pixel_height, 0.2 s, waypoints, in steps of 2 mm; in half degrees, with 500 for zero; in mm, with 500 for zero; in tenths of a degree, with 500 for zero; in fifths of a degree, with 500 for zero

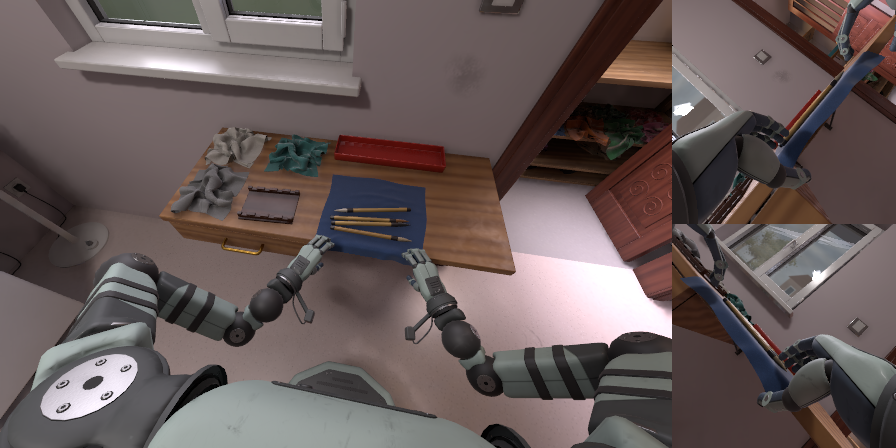R 185 607 287, -19 70 68, -17 -71 68, 51, tips 12 8 105, 18 72 106, 3 71 105, -11 72 102. L -29 610 324, 40 71 58, -41 71 -58, 52, tips 13 -7 105, 18 -71 105, 4 -72 105, -11 -72 102. Base. Head 10 55. Camera 1408, 0 82 57, 100 0 0

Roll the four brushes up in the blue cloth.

R407263400508500503501t500500500i500500500m500500500r500500500 L325251398507500495501t500499500i500500500m500500500r500500500 B500500500
